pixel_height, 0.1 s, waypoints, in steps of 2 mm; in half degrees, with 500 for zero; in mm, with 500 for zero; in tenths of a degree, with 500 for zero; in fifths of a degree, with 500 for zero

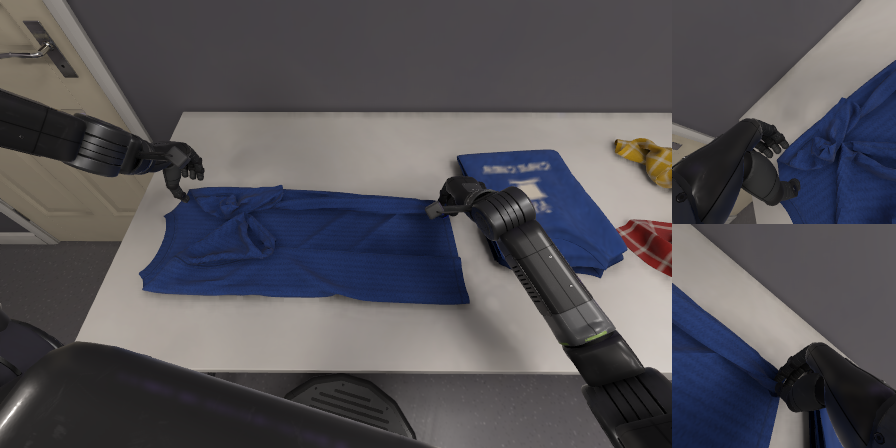R 255 571 439, 0 98 19, 1 -19 98, 0, tips 17 45 122, 22 57 126, 4 54 125, -12 50 122, -27 51 109. L -308 488 439, 0 100 0, -14 0 -99, 47, tips 15 -16 124, 21 -78 125, 4 -78 125, -12 -78 122, -28 -80 110. Base. Head 15 54. Camera 1426, 0 82 57, 100 0 0

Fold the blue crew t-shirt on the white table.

R445209427500500500500t502525487i498481492m500493497r500501500l500500500 L218185451500494500501t500501500i500501500m500500500r500498500l500499500 B501500500 E495500
